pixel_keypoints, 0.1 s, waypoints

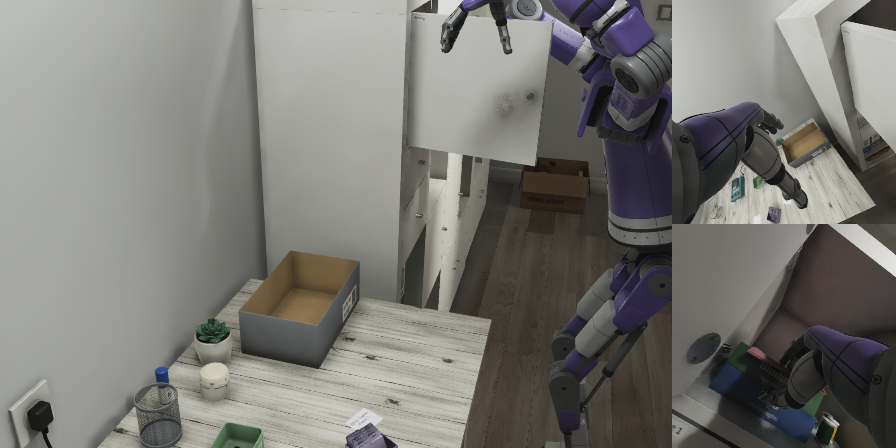R 186 -309 1839, -79 44 43, -56 -79 -22, 43, tips 15 19 124, 21 78 126, 4 76 125, -12 74 122. L 283 -354 1370, 1 90 43, 95 13 -30, 96, tips 15 12 123, 21 -106 124, 4 -106 125, -13 -107 122. Camera 947, -1 -90 -43

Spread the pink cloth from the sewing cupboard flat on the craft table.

R607293500572337499562312499t500504500i500492500m500493500r500493500 L644144500
